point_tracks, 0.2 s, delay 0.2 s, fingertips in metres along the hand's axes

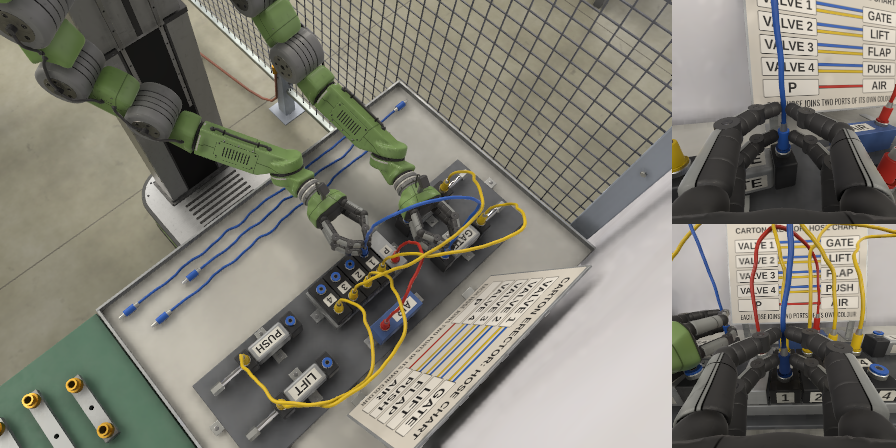R 56 40 1138, 67 67 -31, -74 61 -28, 2, tips 18 -10 146, 18 9 146, -18 13 146, -18 -13 146. L 237 43 1141, 46 81 -37, -89 42 -20, 3, tips 18 9 146, 18 -11 146, -18 -13 146, -18 13 146. Base. Camera 1159, 1 -40 -91
0: (323.8, 204.8, 1.175)
1: (364.9, 238.6, 1.141)
2: (357.4, 245.1, 1.135)
3 thumb: (0.018, -0.010, 0.146)
4 index: (0.018, 0.009, 0.146)
5 middle: (-0.018, 0.013, 0.146)
6 ring: (-0.018, -0.013, 0.146)
10: (416.6, 198.7, 1.185)
11: (441.0, 245.2, 1.138)
12: (450.2, 240.6, 1.143)
13 thumb: (0.018, 0.009, 0.146)
14 index: (0.018, -0.011, 0.146)
15 middle: (-0.018, -0.013, 0.146)
16 ring: (-0.018, 0.013, 0.146)
base: (0.000, 0.000, 0.000)

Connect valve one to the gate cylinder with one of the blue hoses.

0: (302.9, 199.9, 1.167)
1: (354.2, 219.5, 1.145)
2: (343.6, 234.1, 1.129)
3 thumb: (0.018, -0.019, 0.147)
4 index: (0.018, 0.019, 0.146)
5 middle: (-0.018, 0.019, 0.147)
6 ring: (-0.018, -0.019, 0.147)
10: (405.9, 172.5, 1.196)
11: (422.3, 220.3, 1.147)
12: (439.3, 213.3, 1.153)
13 thumb: (0.018, 0.019, 0.147)
14 index: (0.018, -0.018, 0.147)
15 middle: (-0.018, -0.018, 0.147)
16 ring: (-0.018, 0.019, 0.147)
